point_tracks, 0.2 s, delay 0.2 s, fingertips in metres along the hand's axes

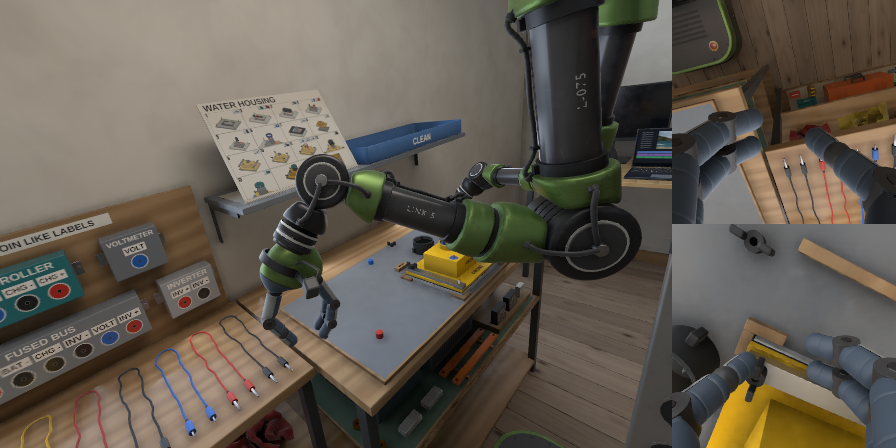R 449 38 1180, 7 92 38, 95 6 -31, 36, tips 0 -29 146, 12 24 146, -12 24 146. L -47 169 500, 15 93 34, -91 26 -31, 32, tips 0 25 145, 12 -24 147, -12 -24 147. Base. Camera 586, -16 -92 -35
0: (458.0, 202.7, 1.134)
1: (447.4, 232.6, 1.189)
2: (463.4, 233.7, 1.171)
3 thumb: (0.000, -0.029, 0.146)
4 index: (0.012, 0.024, 0.146)
5 middle: (-0.012, 0.024, 0.146)
10: (289.8, 262.5, 0.459)
11: (289.3, 336.0, 0.492)
12: (320.2, 324.1, 0.508)
13 thumb: (0.000, 0.025, 0.145)
14 index: (0.012, -0.024, 0.147)
15 middle: (-0.012, -0.024, 0.147)
base: (0.000, 0.000, 0.000)

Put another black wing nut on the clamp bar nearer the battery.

0: (462.6, 204.9, 1.108)
1: (452.5, 235.4, 1.162)
2: (467.2, 236.4, 1.146)
3 thumb: (0.000, -0.023, 0.145)
5 middle: (-0.012, 0.025, 0.146)
10: (290.0, 262.4, 0.459)
11: (289.5, 335.9, 0.492)
12: (320.3, 324.0, 0.508)
